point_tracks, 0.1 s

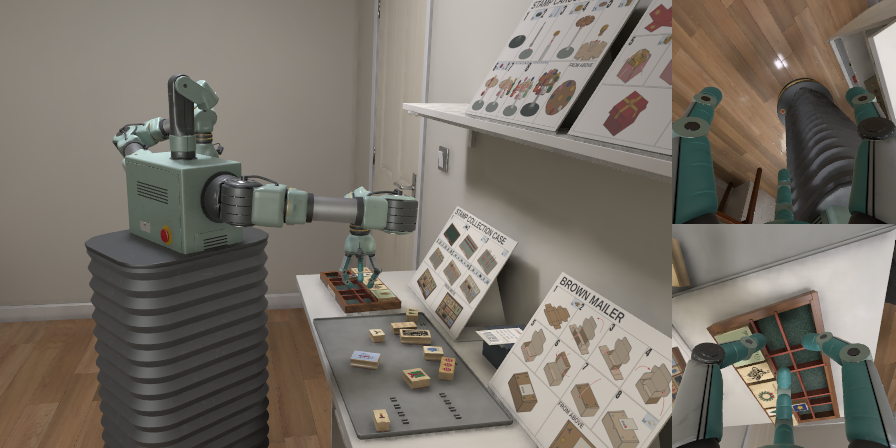R 71 169 1786, 2 96 26, -84 -13 53, 47, tips 0 -32 146, 27 16 146, -27 16 146. L -427 -116 1989, -1 97 25, 100 -1 9, 142, tips 0 82 147, 71 -41 147, -71 -41 147. Base. Camera 1507, 2 -97 -25
0: (359.1, 241.7, 1.754)
1: (369.3, 282.9, 1.768)
2: (349.7, 278.8, 1.804)
3: (0.000, -0.032, 0.146)
4: (0.027, 0.016, 0.146)
5: (-0.027, 0.016, 0.146)
10: (202.8, 150.7, 1.960)
11: (229.4, 187.2, 1.997)
12: (179.0, 187.4, 1.982)
13: (0.000, 0.082, 0.147)
14: (0.071, -0.041, 0.147)
15: (-0.071, -0.041, 0.147)
base: (0.000, 0.000, 0.000)

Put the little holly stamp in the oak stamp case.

0: (365.2, 250.1, 1.675)
1: (375.8, 293.0, 1.691)
2: (353.8, 289.2, 1.720)
10: (202.8, 150.7, 1.960)
11: (229.3, 187.3, 1.997)
12: (178.9, 187.5, 1.982)
